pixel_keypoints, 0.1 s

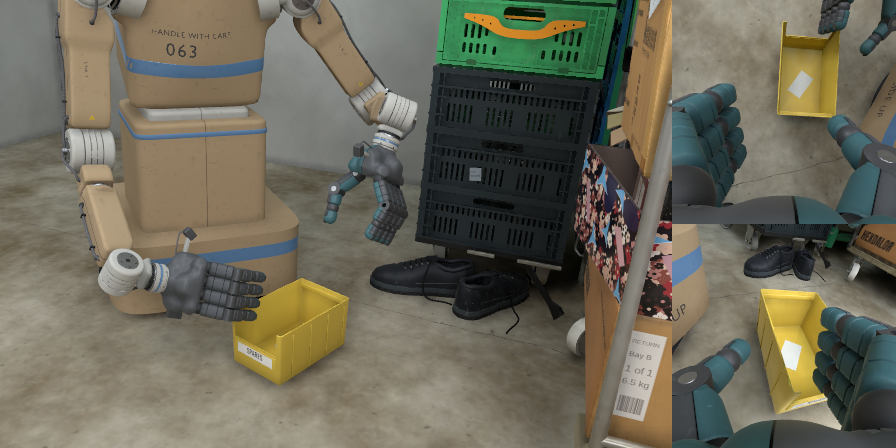R -215 148 1397, 79 20 57, 56 11 -82, 81, tips 0 -55 181, 43 52 184, 14 52 184, -14 52 184, -43 52 184. L 46 -3 1415, -35 94 1, -82 -31 49, 106, tips 0 68 180, 43 -64 183, 14 -64 183, -14 -64 183, -43 -64 183. Camera 828, 5 -93 -37

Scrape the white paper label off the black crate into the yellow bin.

R342570484384575487404589482t500500500i500500500m500500500r500500500l500500500 L538422500496483501544511499t500500500i500500500m500500500r500500500l500500500
